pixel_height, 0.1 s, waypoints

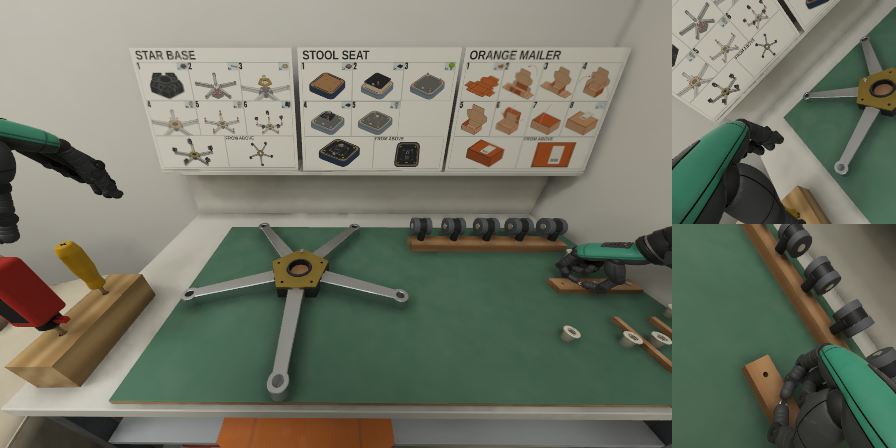R 574 410 370, 2 100 -5, -49 5 87, 1, tips 18 33 107, 20 54 107, 7 44 68, -10 40 61, -21 40 55. L -362 147 265, 1 100 0, -20 0 -98, 96, tips 15 12 123, 21 -106 124, 4 -106 125, -13 -107 122, -28 -104 102. Base. Head 0 20. Camera 432, 0 54 84, 100 0 0

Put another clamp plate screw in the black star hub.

R575284020499500499499t500504497i500495498m500500497r500501497l500500500 L068208285500499500500 B500500500 E502500
